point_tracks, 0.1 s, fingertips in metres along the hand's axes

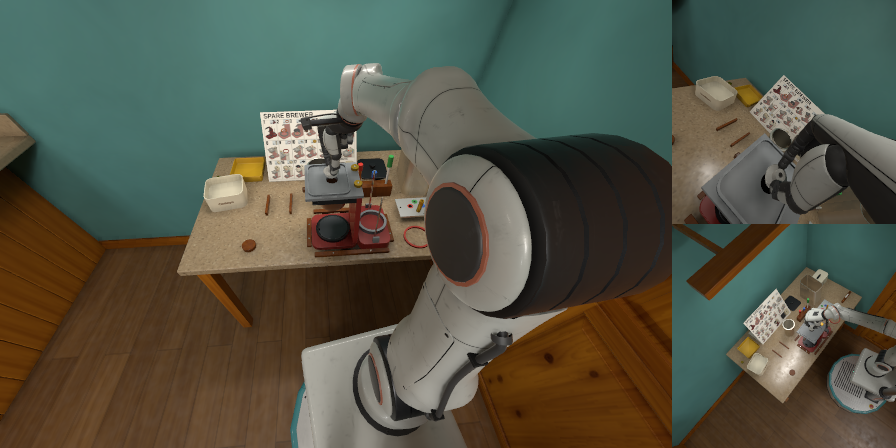R -15 -178 747, -1 65 76, -33 -72 61, 10, tips 22 44 176, 22 87 178, 9 64 90, -15 61 80, -31 60 73. Base. Camera 786, 0 -64 -77
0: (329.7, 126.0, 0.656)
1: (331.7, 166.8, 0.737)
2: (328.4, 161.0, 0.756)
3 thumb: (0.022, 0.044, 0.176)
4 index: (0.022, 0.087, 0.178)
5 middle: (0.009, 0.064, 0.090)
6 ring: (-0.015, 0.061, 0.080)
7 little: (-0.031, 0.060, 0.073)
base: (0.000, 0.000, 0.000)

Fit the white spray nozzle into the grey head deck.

0: (329.9, 126.8, 0.656)
1: (331.5, 166.3, 0.742)
2: (329.3, 162.5, 0.754)
3 thumb: (0.022, 0.049, 0.175)
4 index: (0.023, 0.081, 0.176)
